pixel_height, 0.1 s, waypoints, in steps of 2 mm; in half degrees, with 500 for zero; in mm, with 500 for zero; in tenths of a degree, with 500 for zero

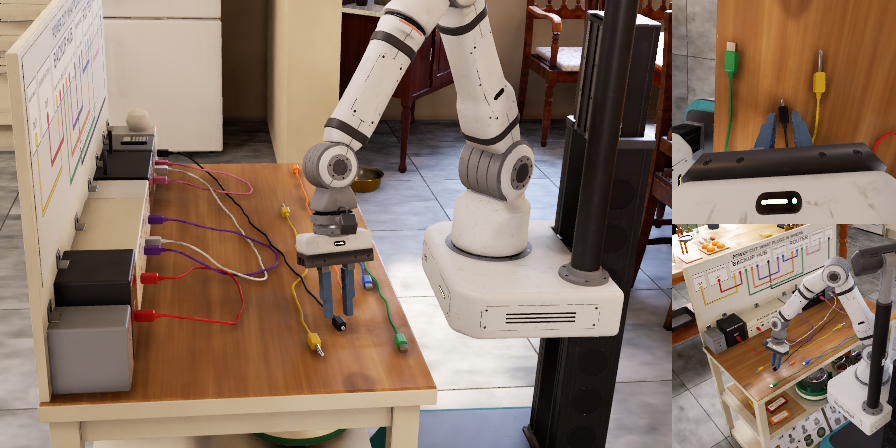R 25 680 1339, 8 97 -25, -94 -1 -35, 22. Base. Camera 1471, 1 37 93, 100 -3 0

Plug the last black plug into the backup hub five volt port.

R337317388500500500500 B500500500
